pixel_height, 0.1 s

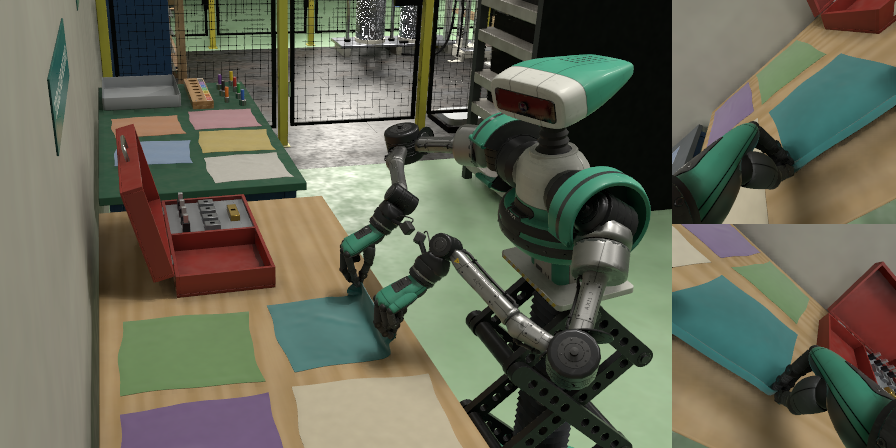R 70 896 1669, -1 100 1, -97 0 -25, 0, tips 13 39 125, 24 48 125, 7 50 126, -10 43 56, -22 42 51. L 135 895 1445, 0 100 1, 97 0 25, 0, tips 15 -41 125, 21 -51 126, 6 -47 125, -10 -43 56, -22 -42 51. Base. Camera 951, 1 41 91, 100 -2 0

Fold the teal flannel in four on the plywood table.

R347273074500500500500t505532485i494485493m497486492r500500500l500500500 L380324074500500500501t503468484i498517493m499512493r500500500l500500500 B500500500
